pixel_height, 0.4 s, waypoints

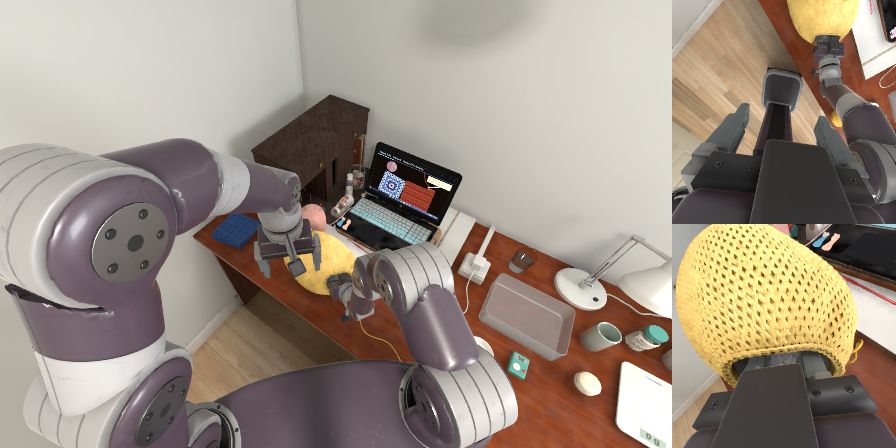R -3 933 510, -33 58 75, 94 14 31, 41. L -93 542 322, 0 100 0, 99 0 17, 94. Camera 1024, 0 78 63, 100 0 0

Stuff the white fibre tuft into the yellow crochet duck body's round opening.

R335276093500500500509 L291265482
